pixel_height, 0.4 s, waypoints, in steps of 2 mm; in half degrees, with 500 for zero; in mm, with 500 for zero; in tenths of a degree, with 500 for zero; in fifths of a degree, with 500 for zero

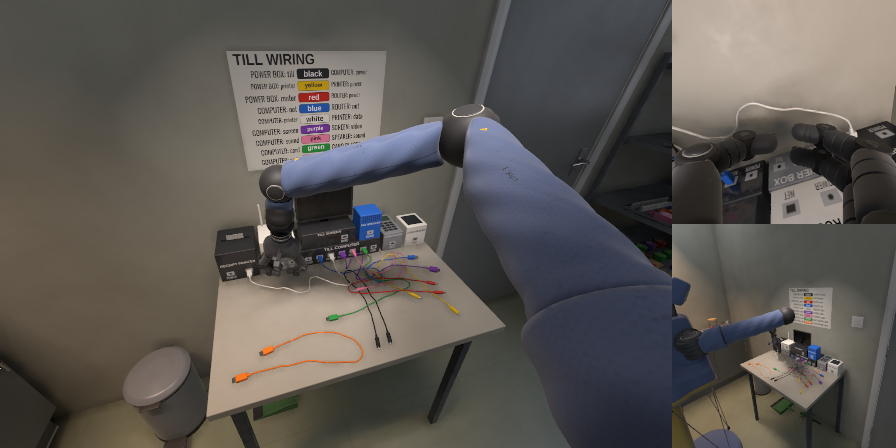R -173 616 670, -9 97 21, -99 -11 8, 14, tips 0 -19 158, 15 18 159, -15 18 159. Base. Head -17 32. Camera 1501, 0 54 84, 100 0 0

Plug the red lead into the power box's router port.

R332272444498557495502t500498501i500501501m500501501 B500500500
